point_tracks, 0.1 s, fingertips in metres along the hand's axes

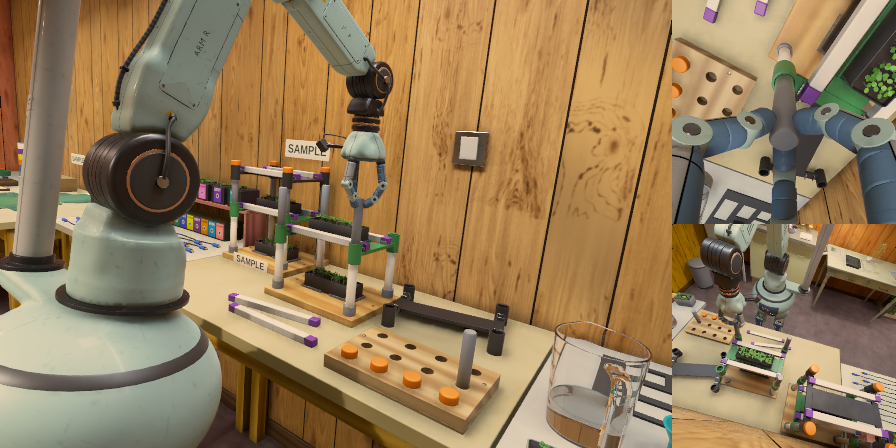R 50 -48 901, -8 98 19, 62 -10 78, 14, tips 0 -15 144, 13 8 144, -13 8 144. Base. Camera 401, 8 -98 -19
0: (363.1, 144.9, 0.879)
1: (353.6, 201.5, 0.888)
2: (362.6, 200.5, 0.914)
3 thumb: (0.000, -0.015, 0.144)
4 index: (0.013, 0.008, 0.144)
5 middle: (-0.013, 0.008, 0.144)
base: (0.000, 0.000, 0.000)

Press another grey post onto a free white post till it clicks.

0: (362.3, 153.0, 0.882)
1: (353.3, 209.2, 0.892)
2: (361.6, 208.2, 0.917)
3 thumb: (0.000, 0.008, 0.129)
4 index: (-0.014, -0.009, 0.122)
5 middle: (0.014, -0.009, 0.123)
